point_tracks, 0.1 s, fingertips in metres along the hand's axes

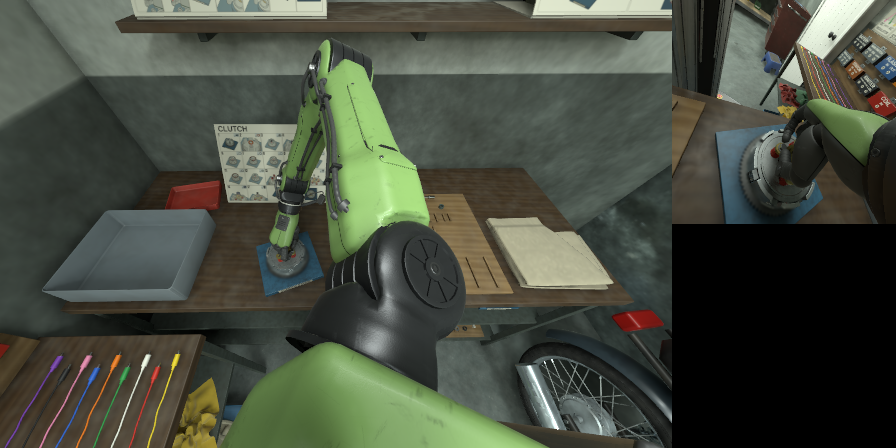R -138 84 695, 0 61 79, -39 73 -56, 4, tips 15 34 106, 21 61 108, 6 44 69, -10 41 63. Base. Head -66 52. Camera 694, 0 -61 -79
0: (283.4, 227.0, 0.600)
1: (292.4, 246.9, 0.702)
2: (288.6, 253.0, 0.689)
3 thumb: (0.015, 0.034, 0.106)
4 index: (0.021, 0.061, 0.108)
5 middle: (0.006, 0.044, 0.069)
6 ring: (-0.010, 0.041, 0.063)
base: (0.000, 0.000, 0.000)
head: (-1.153, 0.909)

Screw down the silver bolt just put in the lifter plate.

0: (283.5, 227.1, 0.600)
1: (292.3, 247.3, 0.701)
2: (288.9, 252.8, 0.689)
3 thumb: (0.008, 0.035, 0.106)
4 index: (0.028, 0.057, 0.108)
5 middle: (0.006, 0.044, 0.068)
6 ring: (-0.010, 0.041, 0.062)
